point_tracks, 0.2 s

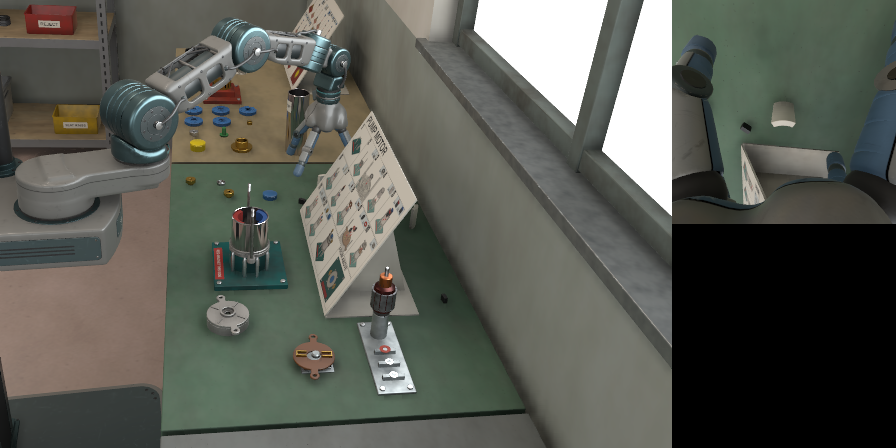R -33 -162 1933, -8 86 50, 87 31 -38, 160, tips 0 -94 158, 120 0 142, 0 93 158, -122 0 140. Base. Camera 919, 8 -86 -50
0: (325.5, 114.3, 1.872)
1: (291.4, 149.0, 1.967)
2: (353.4, 168.7, 1.898)
3: (0.000, -0.094, 0.158)
4: (0.120, 0.000, 0.142)
5: (0.000, 0.093, 0.158)
6: (-0.122, 0.000, 0.140)
base: (0.000, 0.000, 0.000)

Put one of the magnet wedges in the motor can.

0: (325.5, 113.3, 1.869)
1: (293.6, 148.4, 1.964)
2: (351.1, 167.7, 1.895)
3: (0.000, -0.083, 0.158)
4: (0.124, 0.000, 0.138)
5: (0.000, 0.083, 0.158)
6: (-0.124, 0.000, 0.138)
